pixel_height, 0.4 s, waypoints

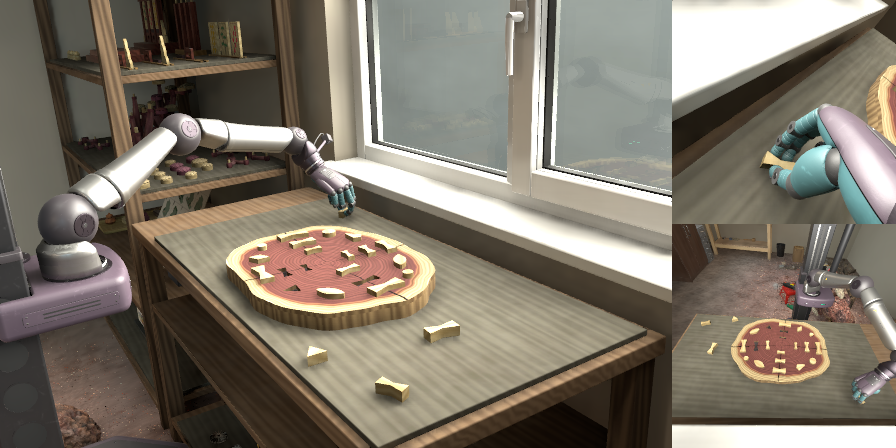R -11 548 1781, 16 97 19, 76 0 -65, 8, tips 15 35 124, 24 58 125, 6 59 125, -10 40 66, -21 39 60. Base. Camera 582, -2 31 95, 100 6 0

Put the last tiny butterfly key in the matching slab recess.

R344209033500500500492t501512496i499493498m500494498r500500498l500500498 B500500500
